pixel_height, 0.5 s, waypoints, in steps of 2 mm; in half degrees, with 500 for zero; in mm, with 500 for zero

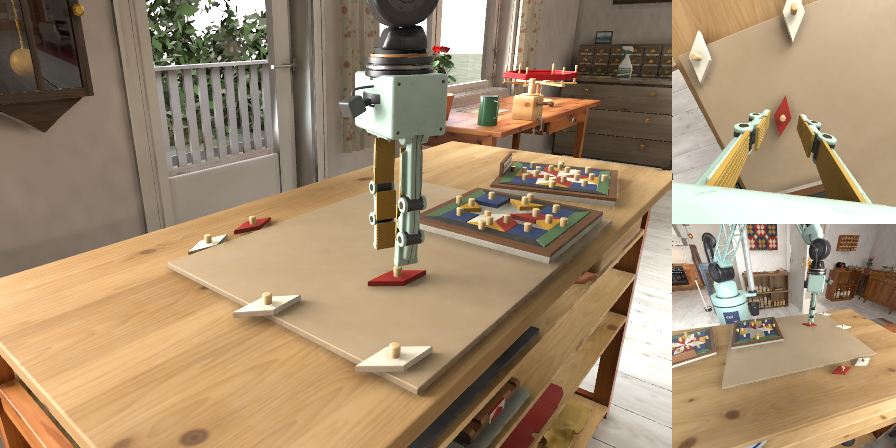R 83 291 713, 0 100 0, -36 0 93, 56. Camera 1198, -1 35 94, 100 2 0

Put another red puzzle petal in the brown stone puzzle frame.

R395259438500500500472
